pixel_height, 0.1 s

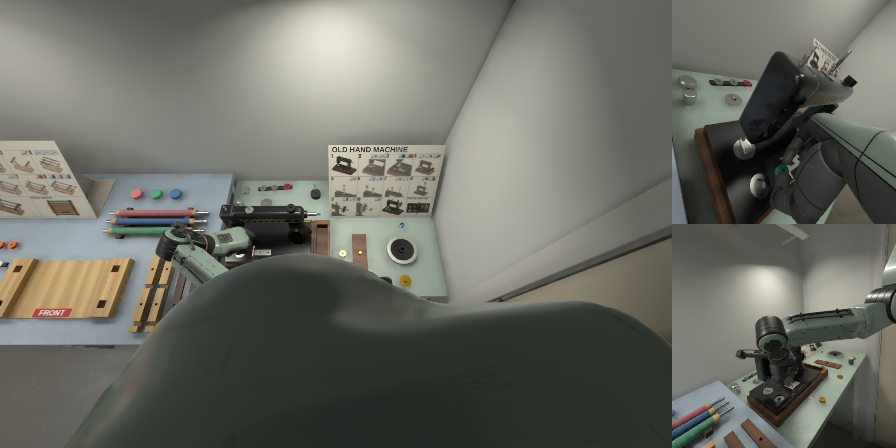R -333 883 366, 0 100 2, 85 -1 53, 6, tips 22 38 129, 24 71 131, 8 54 76, -13 51 68. Base. Camera 982, 0 89 47, 100 0 0

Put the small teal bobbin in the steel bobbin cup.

R238249075498492500494t501508496i501493496m500500500r500499501 B500500500
